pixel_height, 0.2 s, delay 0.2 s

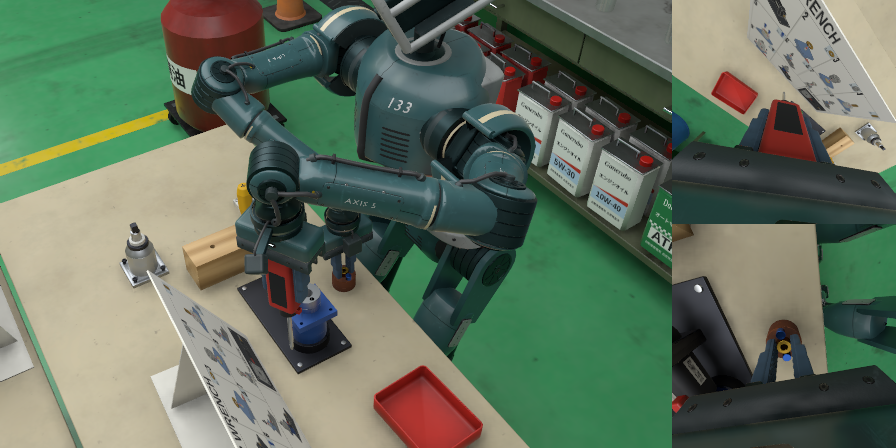R 8 1121 1073, 2 100 0, 85 -1 53, 19. L -77 791 724, 1 100 2, -88 0 48, 42. Base. Camera 1163, 0 68 73, 100 1 0

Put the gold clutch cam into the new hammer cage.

R343263057500500500488 L284285373500500500485 B500500500
